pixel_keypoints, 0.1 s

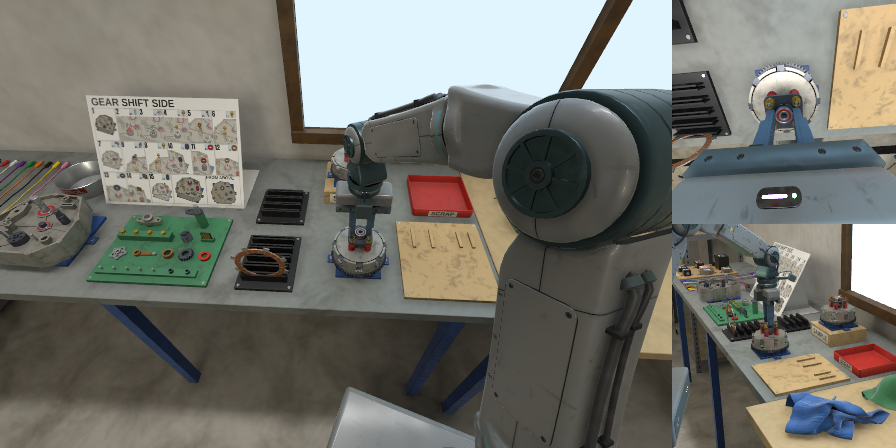R 56 13 681, 0 69 72, 100 4 -4, 25. Base. Head 21 46. Camera 617, 0 -69 -72

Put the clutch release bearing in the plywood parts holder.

R528445500520506500528507501 B500500500 E499500
